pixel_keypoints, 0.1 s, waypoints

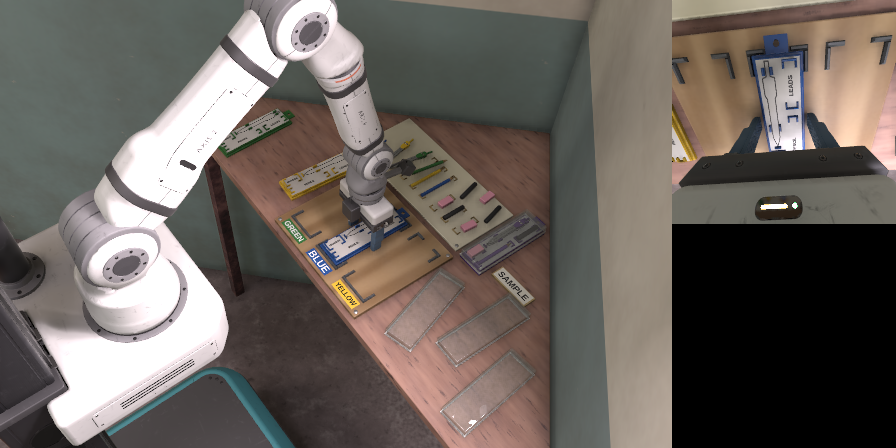R 57 16 1406, 0 61 79, 57 65 -50, 65. Base. Camera 1151, 0 -61 -80

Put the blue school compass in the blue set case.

R530438487515478488541520487 B499500500
